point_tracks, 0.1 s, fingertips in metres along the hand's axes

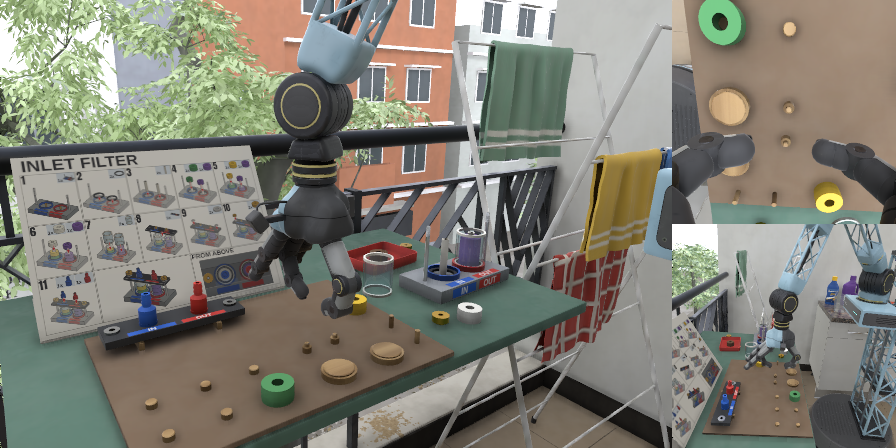R -30 114 712, -1 96 27, -59 -22 78, 48, tips 0 -37 158, 30 125 157, 0 34 160, -30 125 157. Base. Camera 386, 2 -96 -27
0: (313.8, 221.9, 0.680)
1: (327.6, 310.8, 0.686)
2: (301.3, 294.4, 0.738)
3 thumb: (0.000, -0.037, 0.158)
4 index: (0.030, 0.125, 0.157)
5 middle: (0.000, 0.034, 0.160)
6 ring: (-0.030, 0.125, 0.157)
base: (0.000, 0.000, 0.000)

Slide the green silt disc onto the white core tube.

0: (298.4, 234.4, 0.626)
1: (313.5, 330.9, 0.631)
2: (286.3, 311.4, 0.685)
5 middle: (0.000, 0.035, 0.160)
6 ring: (-0.030, 0.124, 0.157)
